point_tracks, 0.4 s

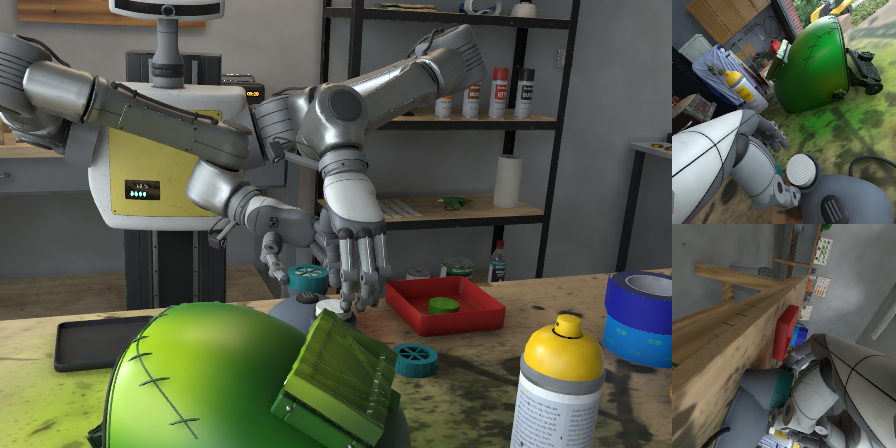R -43 78 1047, 27 66 -70, 95 -5 32, 54, tips 13 15 134, 25 85 136, 7 85 135, -11 79 131. L 9 84 922, -5 96 28, -33 -28 90, 61, tips 12 -13 134, 25 -89 136, 7 -92 136, -11 -89 132. Camera 433, 5 -96 -28
0: (288.0, 222.1, 1.131)
1: (281.8, 277.7, 1.035)
2: (329.9, 274.1, 1.058)
3: (0.013, 0.015, 0.134)
4: (0.025, 0.085, 0.136)
5: (0.007, 0.085, 0.135)
6: (-0.011, 0.079, 0.131)
10: (347.1, 197.7, 0.889)
11: (331.6, 276.6, 0.959)
12: (352.9, 299.2, 0.885)
13: (0.012, -0.013, 0.134)
14: (0.025, -0.089, 0.136)
15: (0.007, -0.092, 0.136)
16: (-0.011, -0.089, 0.132)

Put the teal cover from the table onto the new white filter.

0: (288.1, 222.3, 1.131)
1: (286.8, 277.5, 1.037)
2: (325.1, 274.7, 1.056)
3: (0.013, 0.038, 0.130)
4: (0.024, 0.072, 0.133)
5: (0.007, 0.077, 0.134)
10: (397.9, 202.9, 0.875)
11: (362.1, 284.4, 0.935)
12: (421.5, 303.6, 0.882)
13: (0.011, -0.007, 0.134)
14: (0.025, -0.095, 0.136)
15: (0.007, -0.095, 0.135)
16: (-0.011, -0.095, 0.132)
